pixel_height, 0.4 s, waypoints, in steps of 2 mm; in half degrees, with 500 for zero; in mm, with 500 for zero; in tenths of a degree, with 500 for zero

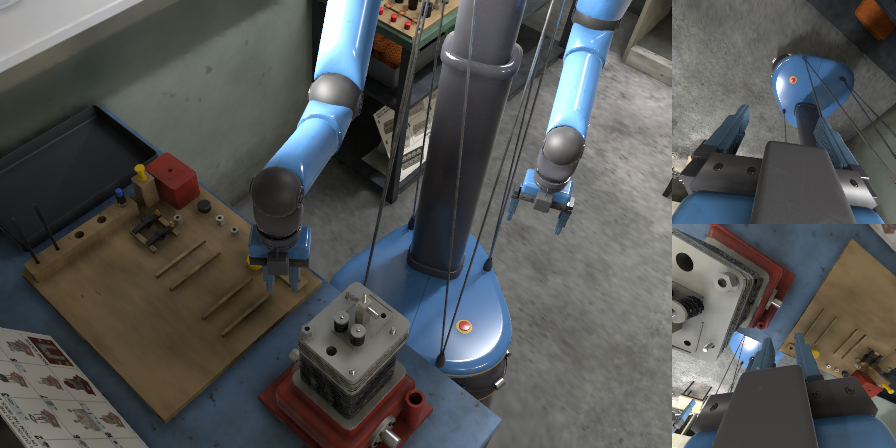R -72 977 661, 0 100 -3, -100 0 4, 30. L 453 1148 944, 0 100 0, -94 0 35, 94. Base. Camera 2040, 2 78 63, 100 -2 0

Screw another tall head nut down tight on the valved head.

R256247497497525501500 L534219446500500500500 B500500500
